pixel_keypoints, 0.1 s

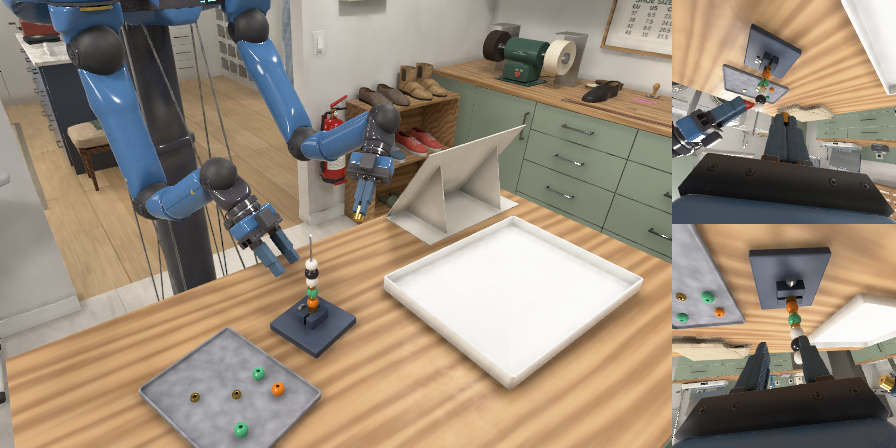R -106 81 934, 59 80 10, 49 -45 75, 42. L 53 -33 991, -26 93 -24, 94 18 -30, 5. Base. Camera 730, 0 -85 -52

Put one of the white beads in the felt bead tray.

R431481496459562496475539496 L536403500528477501520476499 B500500500
